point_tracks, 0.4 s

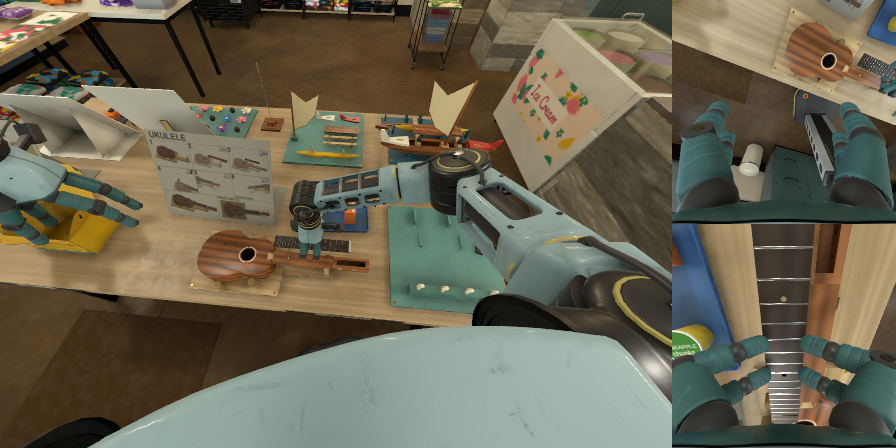R -68 65 694, 1 54 84, -9 84 -54, 26, tips 19 -21 109, 19 22 109, -19 22 109, -19 -21 109. L -414 -6 374, 0 53 85, 97 -22 14, 112, tips 19 66 131, 19 -66 131, -19 -66 131, -19 66 131. Base. Head -15 58. Camera 1497, 0 -53 -85
0: (309.2, 223.0, 0.593)
1: (314.1, 237.5, 0.706)
2: (312.1, 250.8, 0.681)
3: (0.019, -0.021, 0.109)
4: (0.019, 0.022, 0.109)
5: (-0.019, 0.022, 0.109)
6: (-0.019, -0.021, 0.109)
10: (-5.7, 165.9, 0.272)
11: (130.0, 211.3, 0.383)
12: (41.5, 228.3, 0.365)
13: (0.019, 0.066, 0.131)
14: (0.019, -0.066, 0.131)
15: (-0.019, -0.066, 0.131)
16: (-0.019, 0.066, 0.131)
base: (0.000, 0.000, 0.000)
head: (-0.261, 1.011)

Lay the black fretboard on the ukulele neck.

0: (303.3, 222.1, 0.594)
1: (308.6, 238.6, 0.703)
2: (307.0, 247.7, 0.686)
3: (0.019, -0.018, 0.107)
4: (0.019, 0.017, 0.106)
5: (-0.019, 0.018, 0.107)
6: (-0.019, -0.017, 0.106)
10: (-5.2, 165.8, 0.272)
11: (130.3, 211.2, 0.383)
12: (41.8, 228.2, 0.364)
head: (-0.259, 1.010)
